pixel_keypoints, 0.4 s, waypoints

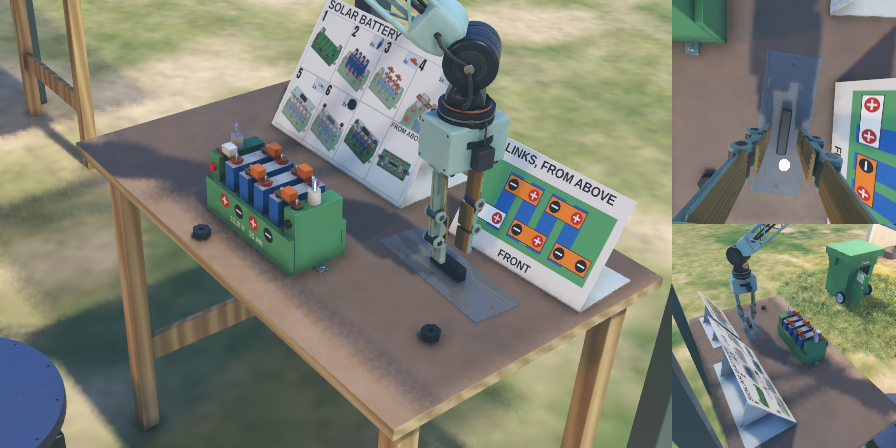R 195 31 1641, -3 84 54, 84 -27 47, 44. Base. Camera 1787, 3 -83 -55

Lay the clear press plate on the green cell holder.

R618456509597553509626537509 B500500500
